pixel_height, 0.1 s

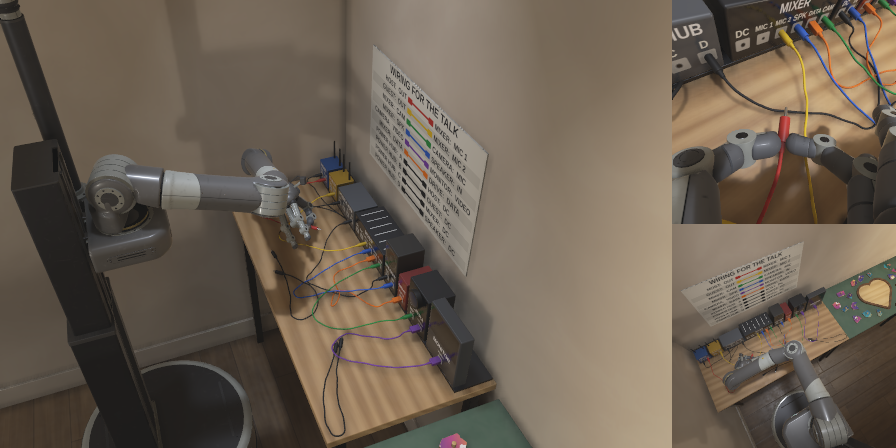R -97 1314 1569, 62 70 -35, -30 -20 -93, 4, tips 0 -15 159, 30 100 175, 0 12 161, -30 98 174. Base. Camera 1382, -1 64 77, 100 1 0

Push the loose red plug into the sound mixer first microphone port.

R315227069498484500496t500518488i500500500m500472480r500496502 B500500500
